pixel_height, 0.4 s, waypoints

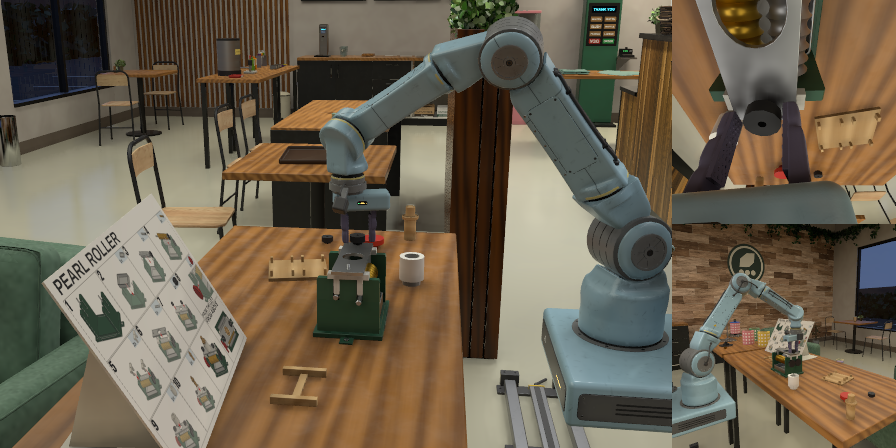R 22 403 1328, 1 100 1, -100 1 -6, 39. Base. Camera 547, 0 27 96, 100 0 0

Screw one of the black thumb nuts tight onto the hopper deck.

R352237144499397500500
